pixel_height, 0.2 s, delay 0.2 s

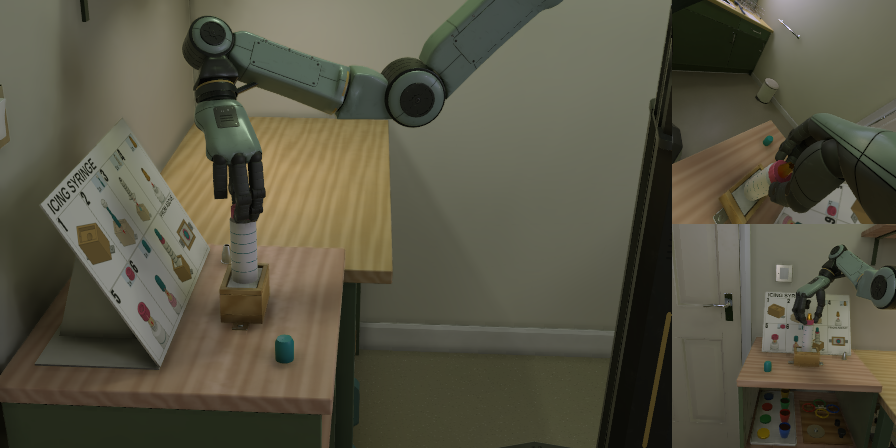R -141 521 1261, 0 100 0, 32 0 -95, 31, tips 20 30 149, 31 80 150, 8 80 150, -13 48 80. Camera 703, 0 40 92, 100 -1 0

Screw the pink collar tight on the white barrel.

R241205182500511500482t502525493i498486496m499487495r500500495
